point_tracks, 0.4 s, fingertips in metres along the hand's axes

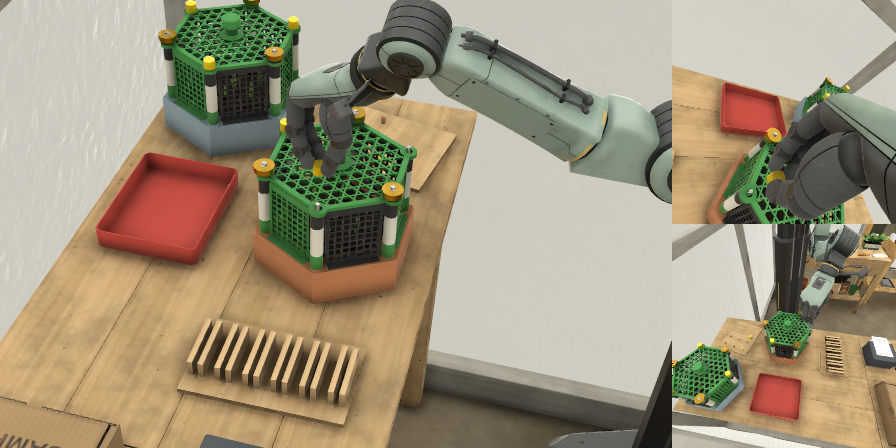R -19 -84 1285, -3 74 67, -67 -51 54, 7, tips 21 42 148, 30 69 150, 9 67 149, -13 52 68. Camera 1038, 3 -75 -67
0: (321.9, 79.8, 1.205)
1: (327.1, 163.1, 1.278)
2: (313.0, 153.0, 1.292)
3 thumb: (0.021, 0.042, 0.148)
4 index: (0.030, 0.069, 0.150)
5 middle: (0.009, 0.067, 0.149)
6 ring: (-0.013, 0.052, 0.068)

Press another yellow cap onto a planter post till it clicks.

0: (318.7, 105.8, 1.222)
1: (322.3, 185.2, 1.297)
2: (312.0, 177.8, 1.308)
3 thumb: (0.022, 0.061, 0.141)
4 index: (0.029, 0.060, 0.146)
5 middle: (0.007, 0.058, 0.145)
6 ring: (-0.013, 0.052, 0.067)
